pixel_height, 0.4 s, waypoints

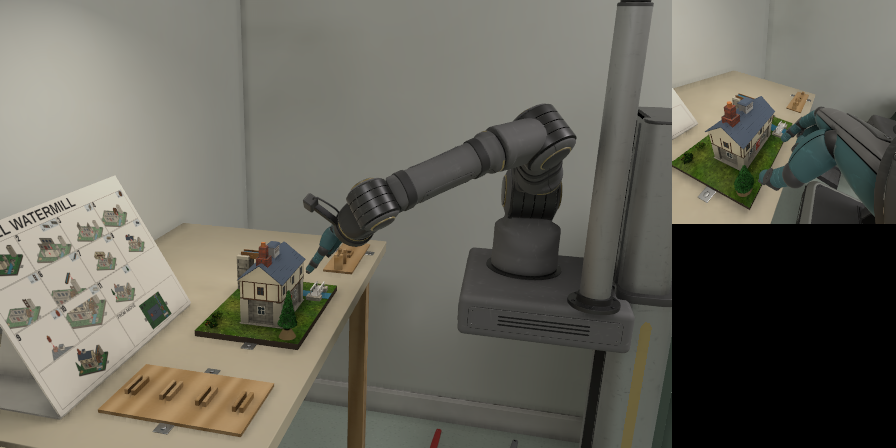R -31 399 1058, -55 81 18, 25 -4 97, 30, tips 13 10 105, 12 69 105, 5 37 62. Base. Camera 566, 0 30 95, 100 -1 0

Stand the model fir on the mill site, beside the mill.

R302295097500500500501t500500500m500500500 B500500500
